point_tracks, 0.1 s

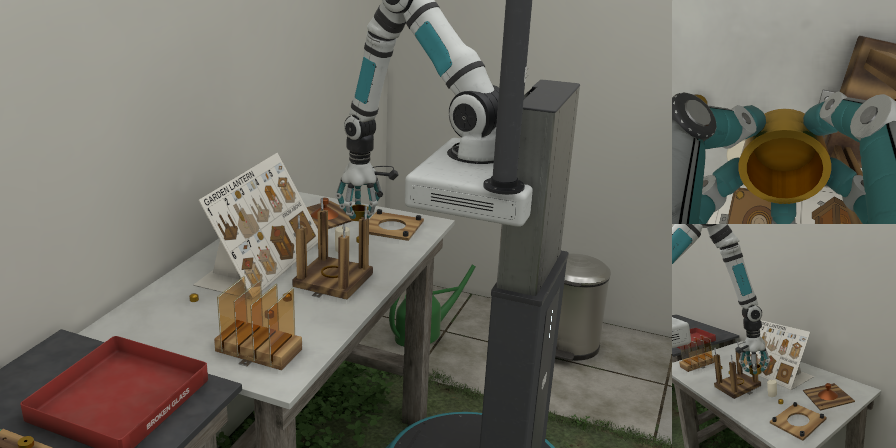R 67 -41 2349, 0 91 41, -93 15 -33, 50, tips 0 -33 147, 32 -10 147, 19 27 147, -19 26 146, -31 -10 146. Base. Camera 1073, -1 -91 -41
0: (358.7, 169.9, 2.300)
1: (369.4, 207.2, 2.361)
2: (347.0, 210.7, 2.338)
3: (0.000, -0.033, 0.147)
4: (0.032, -0.010, 0.147)
5: (0.019, 0.027, 0.147)
6: (-0.019, 0.026, 0.146)
7: (-0.031, -0.010, 0.146)
base: (0.000, 0.000, 0.000)

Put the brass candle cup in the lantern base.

0: (356.8, 155.0, 2.271)
1: (365.4, 193.5, 2.329)
2: (347.5, 196.1, 2.311)
3: (0.000, -0.020, 0.142)
4: (0.016, -0.006, 0.140)
5: (0.010, 0.014, 0.140)
6: (-0.010, 0.013, 0.140)
7: (-0.016, -0.005, 0.141)
